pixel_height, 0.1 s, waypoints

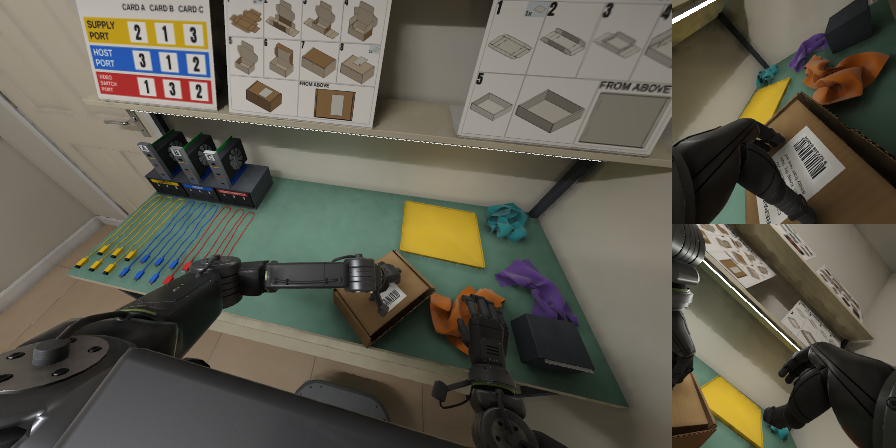R 273 485 165, 18 64 75, 15 -77 62, 40, tips 12 13 105, 18 65 105, 4 65 106, -10 66 102, -23 68 92. L 140 609 272, 2 100 2, -82 3 -57, 81, tips 13 11 103, 18 -85 105, 3 -90 105, -11 -90 103, -23 -86 87. Base. Head 13 50. Camera 697, 0 77 64, 100 0 0

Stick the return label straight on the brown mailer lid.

R463310211500499499499t500500500i500500500m500500500r500500500l500500500 L366278087499523502500t500501500i501497499m500501501r500500500l500499499 B500500500 E496498
